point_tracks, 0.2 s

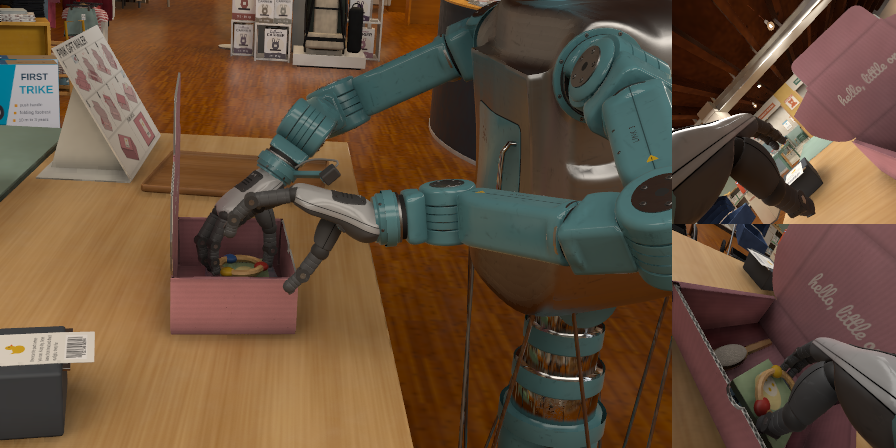R -142 56 1374, -7 96 28, -88 8 -47, 68, tips 15 3 124, 21 86 125, 4 87 126. L -85 36 1095, -74 65 15, 66 69 29, 85, tips 15 3 125, 21 -97 125, 4 -97 126. Base. Camera 1310, 6 -95 -31
0: (241.6, 182.4, 1.340)
1: (266.0, 258.4, 1.395)
2: (210.3, 264.2, 1.353)
3: (0.015, 0.003, 0.124)
4: (0.021, 0.086, 0.125)
5: (0.004, 0.087, 0.126)
10: (339.1, 186.4, 1.077)
11: (293.3, 283.4, 1.111)
12: (232.0, 222.5, 1.080)
13: (0.015, 0.003, 0.125)
14: (0.021, -0.097, 0.125)
15: (0.004, -0.097, 0.126)
base: (0.000, 0.000, 0.000)

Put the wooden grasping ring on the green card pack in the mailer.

0: (241.5, 181.9, 1.340)
1: (261.5, 258.3, 1.391)
2: (215.0, 263.2, 1.357)
3: (0.015, 0.005, 0.124)
4: (0.021, 0.085, 0.125)
5: (0.004, 0.085, 0.126)
10: (339.0, 186.7, 1.077)
11: (293.3, 283.8, 1.111)
12: (231.9, 222.7, 1.080)
13: (0.015, 0.004, 0.125)
14: (0.021, -0.097, 0.126)
